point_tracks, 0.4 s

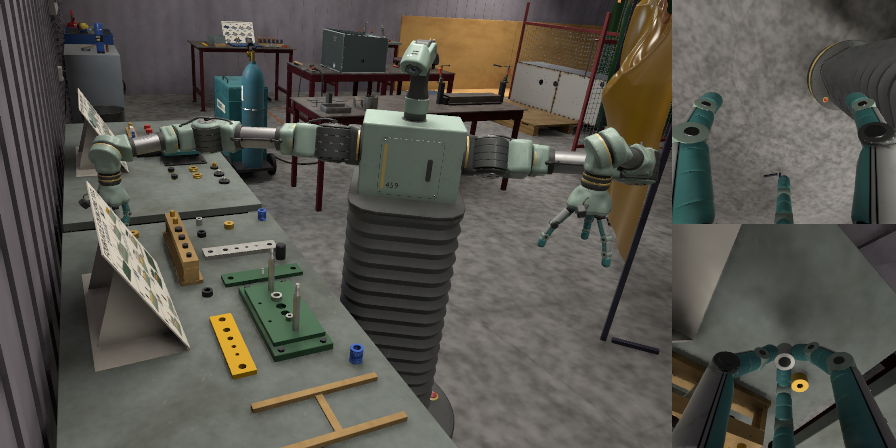R -637 21 1531, -6 91 40, -53 -37 76, 18, tips 0 -16 146, 15 9 146, -15 8 147. L 573 51 1256, -7 91 41, -99 -10 6, 142, tips 0 82 147, 71 -41 147, -71 -41 147. Base. Camera 753, 7 -91 -41
0: (110.3, 191.4, 1.483)
1: (116.2, 232.8, 1.517)
2: (113.4, 227.8, 1.546)
3: (0.000, -0.016, 0.146)
4: (0.015, 0.009, 0.146)
5: (-0.015, 0.008, 0.147)
10: (589.8, 197.5, 1.207)
11: (541.6, 240.9, 1.261)
12: (611.4, 248.1, 1.251)
13: (0.000, 0.082, 0.147)
14: (0.071, -0.041, 0.147)
15: (-0.071, -0.041, 0.147)
base: (0.000, 0.000, 0.000)

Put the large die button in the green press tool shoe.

0: (136.3, 177.3, 1.462)
1: (141.1, 218.6, 1.502)
2: (139.1, 215.5, 1.520)
3: (0.000, -0.008, 0.143)
4: (0.003, 0.002, 0.140)
5: (-0.002, 0.002, 0.140)
10: (589.9, 197.6, 1.207)
11: (541.6, 241.0, 1.262)
12: (611.3, 248.2, 1.252)
